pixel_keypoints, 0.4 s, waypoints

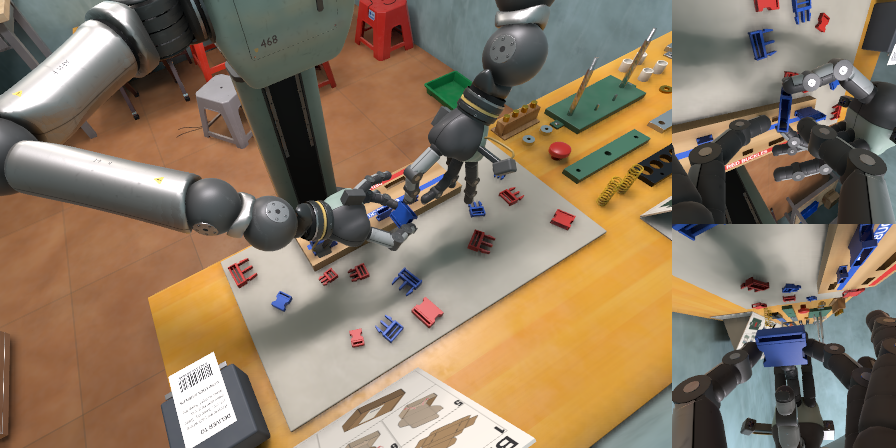R 108 -14 628, 86 -6 51, -38 -74 56, 36, tips 0 -29 145, 23 77 146, 0 24 146, -23 77 145. L 139 -47 604, -39 74 55, -79 4 -61, 23, tips 0 21 145, 23 -102 129, 0 -19 146, -23 -102 129. Base. Camera 646, -12 -58 -80

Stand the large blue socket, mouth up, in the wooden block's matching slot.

R501492500567501507556474493t500507499i500500499m500489498r500500500 L621368509570460506589461511t500499500i500500500m500499500r500501501 B500500500
